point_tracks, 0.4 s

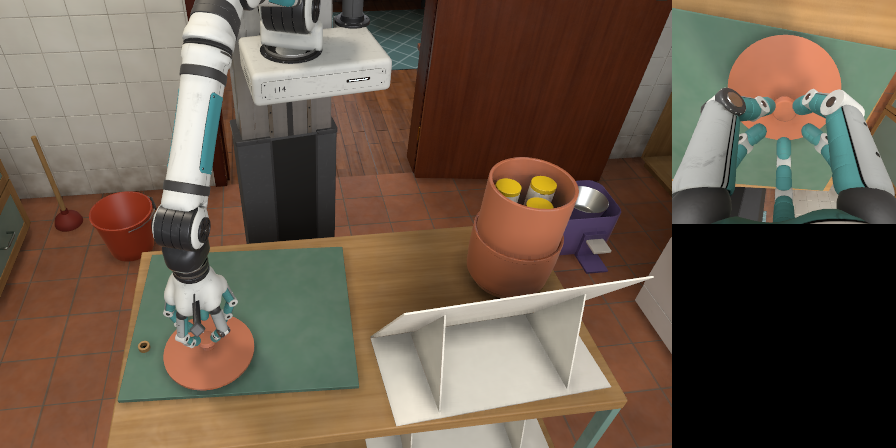R -242 189 1018, -2 74 67, -76 -45 47, 41, tips 0 -28 146, 27 -9 146, 17 23 147, -17 23 147, -27 -9 147. Base. Camera 922, 1 -74 -67
0: (193.5, 282.2, 0.937)
1: (214.4, 334.8, 1.003)
2: (192.9, 316.9, 1.032)
3: (0.000, -0.028, 0.146)
4: (0.027, -0.009, 0.146)
5: (0.017, 0.023, 0.147)
6: (-0.017, 0.023, 0.147)
7: (-0.027, -0.009, 0.147)
base: (0.000, 0.000, 0.000)

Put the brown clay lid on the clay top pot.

0: (194.9, 289.7, 0.950)
1: (215.4, 341.2, 1.016)
2: (194.2, 323.1, 1.045)
3: (0.000, -0.029, 0.146)
4: (0.028, -0.009, 0.146)
5: (0.018, 0.024, 0.147)
7: (-0.028, -0.009, 0.147)
